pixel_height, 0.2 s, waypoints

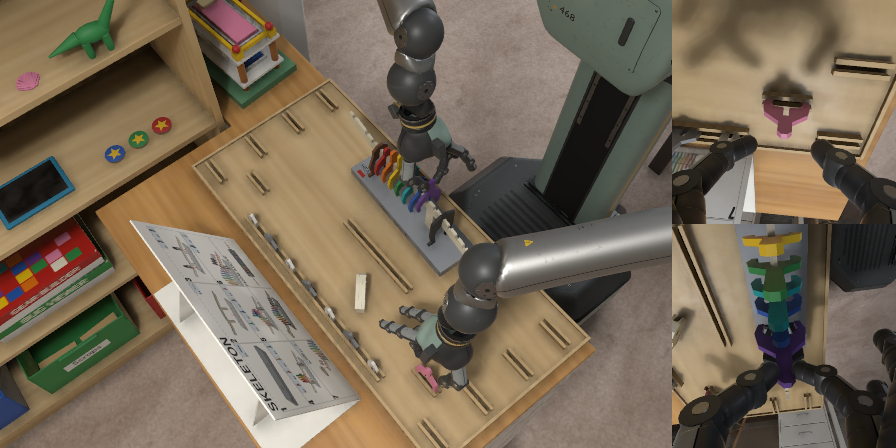R 115 1071 655, 18 96 -19, 82 -3 57, 8, tips 0 -12 144, 23 77 145, 0 14 146, -23 77 145. L 103 1150 336, -17 98 -7, 61 4 -79, 43, tips 0 31 145, 23 -102 129, 0 -30 146, -23 -103 129. Base. Camera 1258, -5 88 47, 100 5 0

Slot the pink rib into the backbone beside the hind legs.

R427182181502499496492t500511495i500500500m500482493r500500500 L430366102500500499494t500496500i500500500m500504500r500500500 B500500500
